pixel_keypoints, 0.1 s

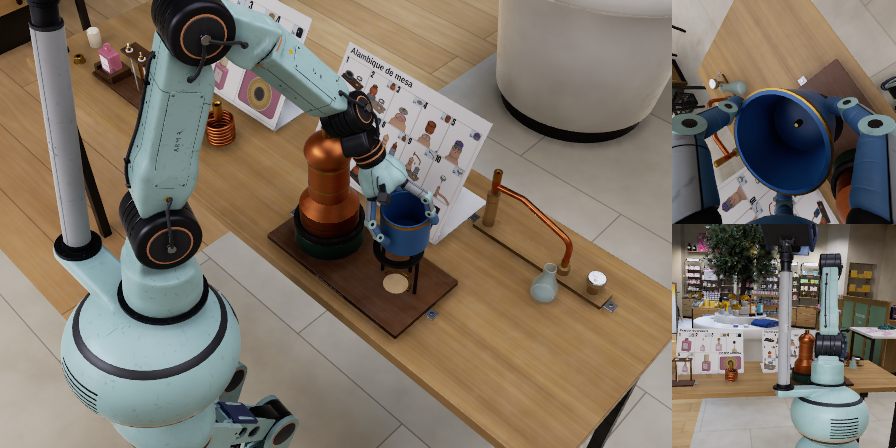R 137 -6 1487, 47 74 47, -77 8 64, 99, tips 0 -56 147, 49 29 147, -52 30 147. Base. Camera 1307, 0 -68 -73

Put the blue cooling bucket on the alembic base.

R537420508587488512543496504t500513499i473489496m529488497
